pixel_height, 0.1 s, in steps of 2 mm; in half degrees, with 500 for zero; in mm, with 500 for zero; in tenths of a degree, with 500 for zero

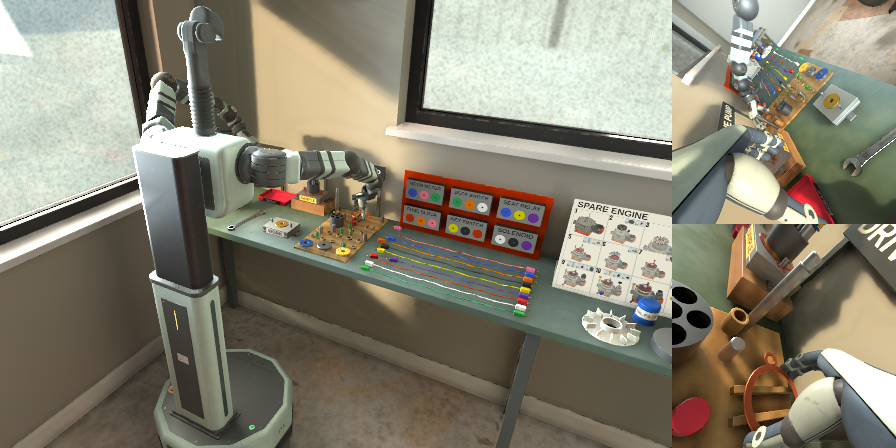R 117 828 1715, 0 100 0, -32 0 95, 73, tips 12 -2 104, 21 83 105, 5 84 105, -9 34 52. L -350 625 1808, 0 100 0, -92 0 39, 81, tips 13 10 103, 18 -89 104, 3 -89 105, -11 -90 102. Base. Camera 1638, 1 46 89, 100 -2 0

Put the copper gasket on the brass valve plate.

R359203426500500500485t500507501i500496501m500497500r500501498 L249157507 B500500500
